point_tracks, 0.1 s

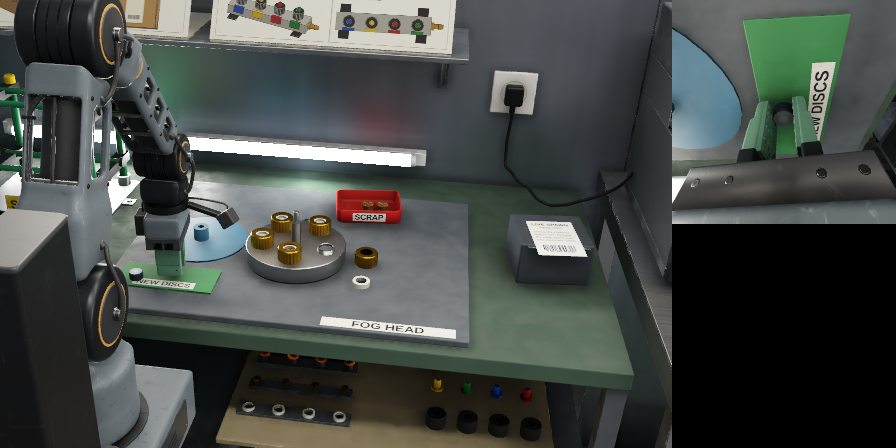R -265 63 1292, -2 88 47, 0 47 -88, 20. Base. Camera 698, 3 -88 -47
0: (164.5, 195.1, 1.235)
1: (172.6, 255.9, 1.309)
2: (168.0, 268.8, 1.274)
base: (0.000, 0.000, 0.000)

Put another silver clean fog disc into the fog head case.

0: (181.1, 182.5, 1.223)
1: (188.2, 245.4, 1.294)
2: (184.6, 256.3, 1.264)
